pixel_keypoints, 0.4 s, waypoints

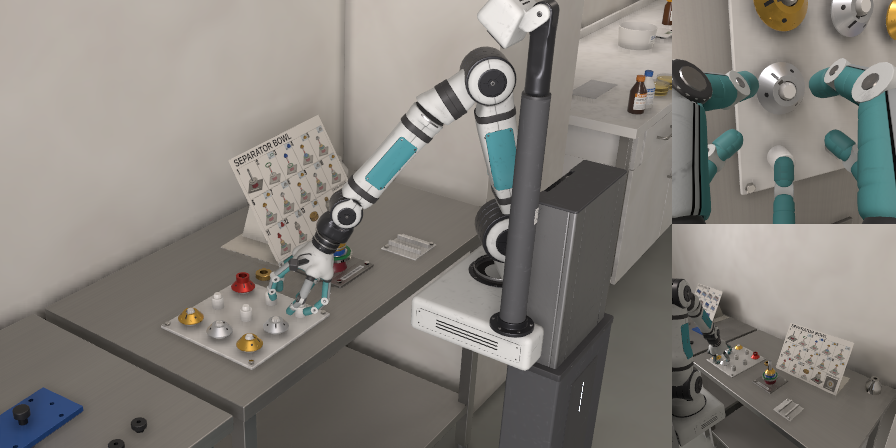R -101 168 2029, -49 80 36, -6 -44 89, 70, tips 0 -43 146, 41 -14 147, 25 35 146, -25 35 146, -41 -14 147. Base. Camera 2007, 1 -90 -44

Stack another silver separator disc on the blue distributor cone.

R440568505439652511439623508t500500500i500500500m500500500r500500500l500500500 B500500500
